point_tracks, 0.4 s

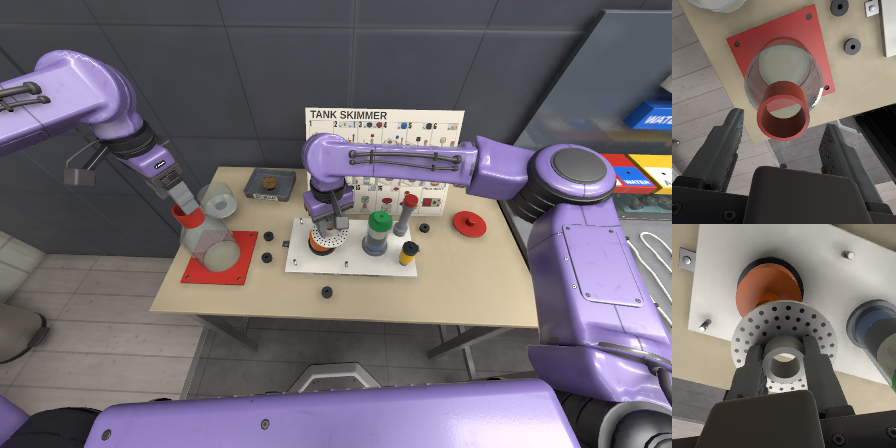R -15 9 585, 1 59 81, 89 -37 27, 33. L -319 -52 485, 0 59 81, 85 43 -32, 68. Base. Head -3 54. Camera 1386, 0 -59 -81
0: (327.3, 192.0, 0.488)
1: (318.8, 230.8, 0.578)
2: (338.6, 222.4, 0.592)
10: (135.8, 146.9, 0.388)
11: (190.3, 206.1, 0.472)
12: (162.3, 188.9, 0.499)
base: (0.000, 0.000, 0.000)
head: (-0.051, 0.943)

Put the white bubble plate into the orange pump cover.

0: (316.7, 186.7, 0.509)
1: (311.5, 223.8, 0.601)
2: (327.6, 217.3, 0.613)
10: (135.8, 146.9, 0.389)
11: (190.2, 206.1, 0.472)
12: (162.2, 188.9, 0.500)
base: (0.000, 0.000, 0.001)
head: (-0.050, 0.943)
